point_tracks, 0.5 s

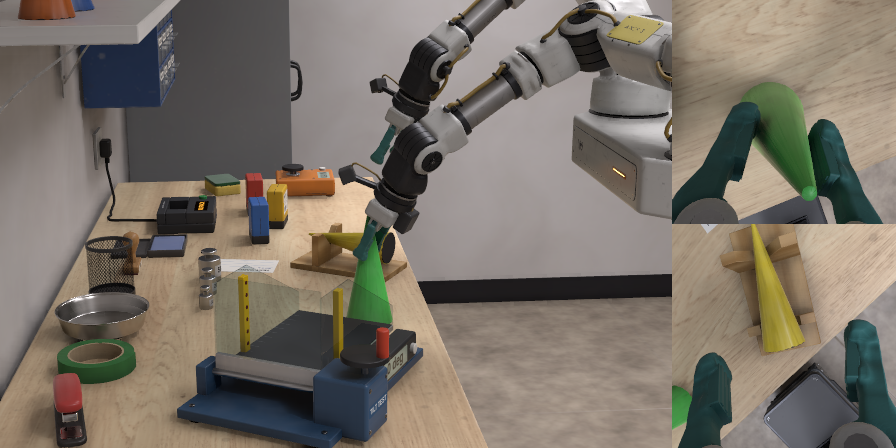R 96 -131 2021, -39 83 40, 46 -20 86, 69. L 53 38 1774, -40 79 46, 49 -24 84, 30. Camera 645, -1 -96 -27
0: (413.8, 95.3, 1.973)
1: (376.4, 156.0, 1.982)
2: (396.8, 148.8, 2.060)
10: (399.0, 186.3, 1.718)
11: (374.7, 242.2, 1.794)
12: (360.4, 250.2, 1.753)

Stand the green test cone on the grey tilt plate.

0: (413.9, 95.3, 1.973)
1: (376.5, 155.9, 1.982)
2: (396.8, 148.7, 2.060)
10: (394.8, 148.2, 1.670)
11: (364.6, 208.8, 1.736)
12: (355.7, 215.0, 1.700)
